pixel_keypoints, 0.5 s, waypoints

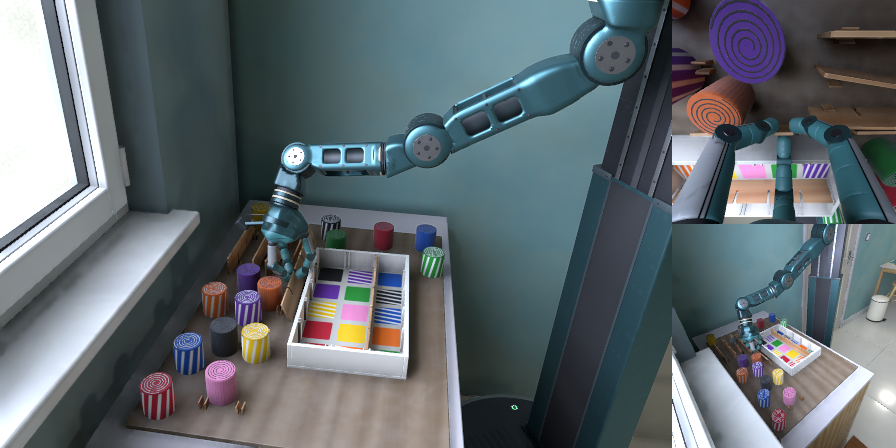R -96 104 1205, 10 89 44, 62 -40 68, 15, tips 0 -16 152, 14 8 153, -14 8 152. Base. Camera 707, 3 -89 -46

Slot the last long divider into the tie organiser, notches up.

R447497501452575504460568498t500508500i496497499m501499500 B500500500
